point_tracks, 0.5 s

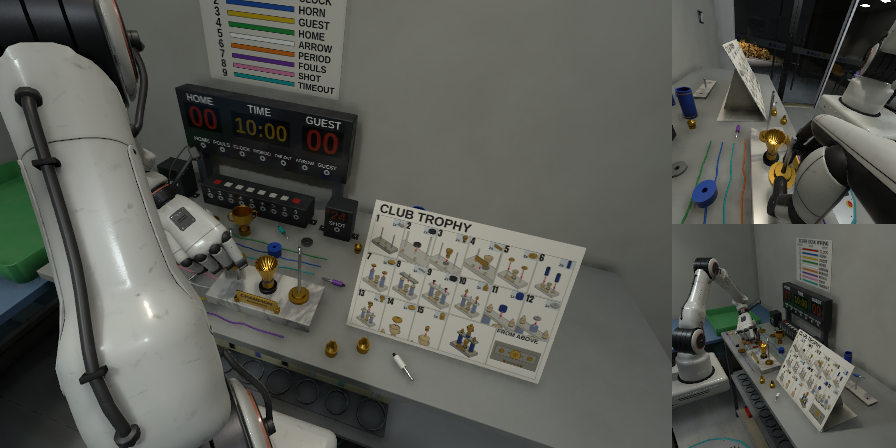R -236 82 724, 25 59 76, 68 45 -58, 12, tips 26 43 155, 25 89 157, 9 63 92, -14 60 82, -31 58 74. Base. Camera 634, 8 -78 -62
0: (205.5, 228.4, 0.632)
1: (231.4, 254.6, 0.733)
2: (238.1, 261.7, 0.715)
3: (0.026, 0.043, 0.155)
4: (0.025, 0.089, 0.157)
5: (0.009, 0.063, 0.092)
6: (-0.014, 0.060, 0.082)
7: (-0.031, 0.058, 0.074)
base: (0.000, 0.000, 0.000)

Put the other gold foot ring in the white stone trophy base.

0: (210.4, 247.8, 0.666)
1: (235.2, 271.9, 0.764)
2: (239.2, 276.4, 0.752)
3: (0.026, 0.050, 0.153)
4: (0.026, 0.083, 0.155)
5: (0.009, 0.064, 0.090)
6: (-0.014, 0.061, 0.079)
7: (-0.031, 0.058, 0.073)
